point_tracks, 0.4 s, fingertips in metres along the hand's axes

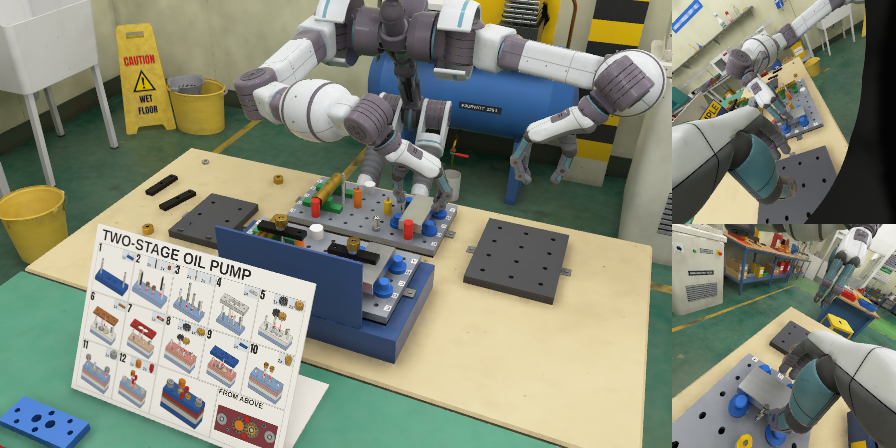R 196 -59 1510, 4 74 67, 97 14 -22, 63, tips 22 16 153, 33 100 155, 9 99 155. L 447 -108 1390, 1 83 56, 98 9 -16, 40, tips 21 -28 153, 33 -88 155, 9 -88 155. Base. Camera 877, -1 -83 -55
0: (420.3, 156.7, 1.430)
1: (400.6, 195.5, 1.519)
2: (435.6, 200.2, 1.501)
3 thumb: (0.022, 0.016, 0.153)
4 index: (0.033, 0.100, 0.155)
5 middle: (0.009, 0.099, 0.155)
10: (549.9, 122.8, 1.323)
11: (554.7, 174.5, 1.385)
12: (526.1, 172.4, 1.394)
13 thumb: (0.021, -0.028, 0.153)
14 index: (0.033, -0.088, 0.155)
15 middle: (0.009, -0.088, 0.155)
base: (0.000, 0.000, 0.000)

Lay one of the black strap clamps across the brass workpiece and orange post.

0: (422.1, 132.9, 1.397)
1: (401.8, 173.9, 1.487)
2: (437.5, 178.4, 1.469)
10: (550.0, 122.8, 1.323)
11: (554.7, 174.5, 1.385)
12: (526.1, 172.4, 1.394)
13 thumb: (0.022, -0.027, 0.153)
